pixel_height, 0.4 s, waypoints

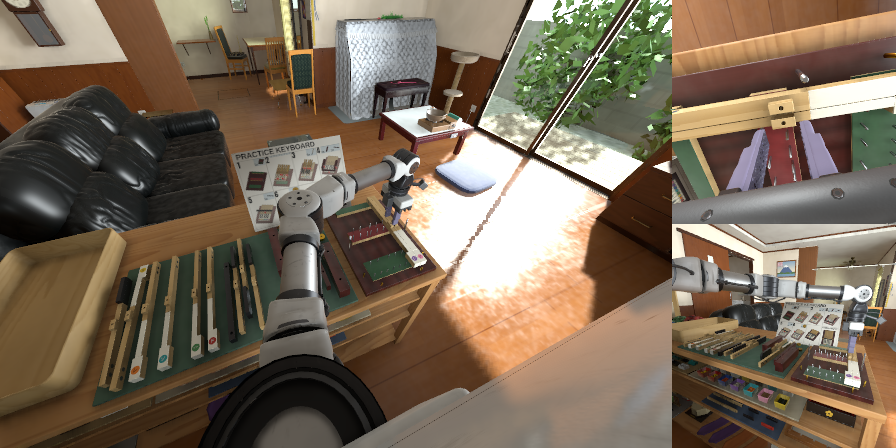R 200 568 580, 0 100 0, 42 0 -91, 35. Base. Camera 668, 0 72 69, 100 0 0

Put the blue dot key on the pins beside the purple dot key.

R378213136500443500503 B500500500
